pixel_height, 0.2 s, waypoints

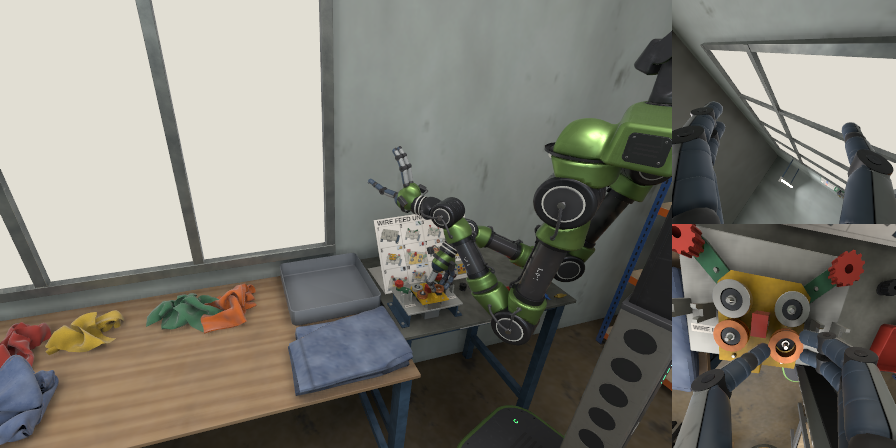R 364 798 1064, 0 100 8, 86 -4 51, 31, tips 0 -23 145, 12 25 146, -12 24 146. L 146 353 1066, -58 -62 53, -46 79 41, 126, tips 0 75 145, 12 -74 147, -12 -74 147. Base. Camera 924, 0 45 89, 100 1 0

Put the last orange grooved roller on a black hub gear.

R438288116500500500485t500508498i500493498m500494498 L384167571500500500500i500500500m500500500 B500500500
